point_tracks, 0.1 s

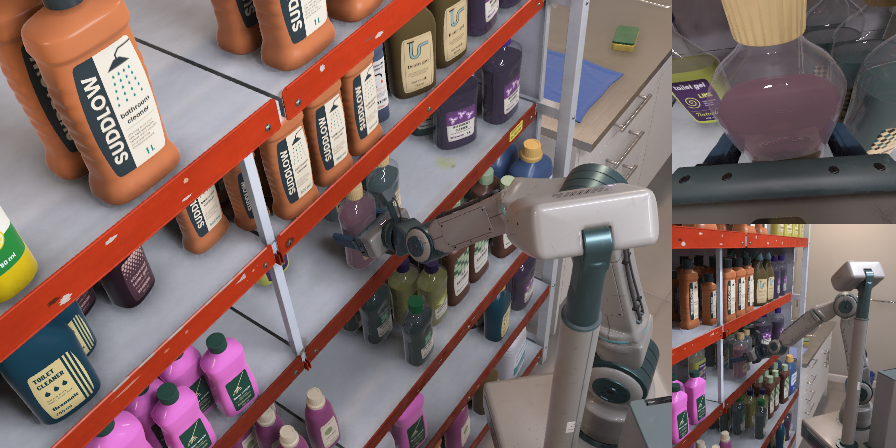R 37 3 1632, -61 -13 78, 68 -58 44, 80. Camera 2370, -12 -69 -71
0: (391.6, 232.6, 1.538)
1: (336.4, 238.8, 1.610)
2: (368.8, 210.7, 1.654)

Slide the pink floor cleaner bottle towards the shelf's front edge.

0: (392.3, 232.4, 1.537)
1: (338.8, 237.0, 1.610)
2: (367.8, 211.8, 1.650)
